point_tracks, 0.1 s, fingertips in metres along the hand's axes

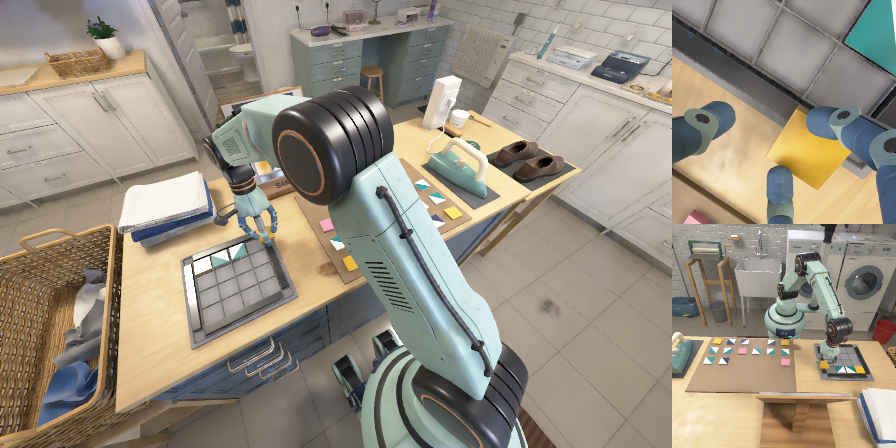R -206 28 648, 13 76 63, -45 -52 72, 48, tips 0 -41 146, 24 10 149, -25 11 150. Base. Camera 601, 0 -61 -79
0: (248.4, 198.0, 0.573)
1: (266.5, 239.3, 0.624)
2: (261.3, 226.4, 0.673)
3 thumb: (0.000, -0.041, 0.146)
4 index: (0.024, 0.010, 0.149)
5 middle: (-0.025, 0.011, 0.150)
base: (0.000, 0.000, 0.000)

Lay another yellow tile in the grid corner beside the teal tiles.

0: (234.6, 203.3, 0.568)
1: (253.2, 243.0, 0.625)
2: (249.8, 232.5, 0.663)
3 thumb: (0.000, -0.042, 0.146)
4 index: (0.010, 0.009, 0.145)
5 middle: (-0.011, 0.008, 0.146)
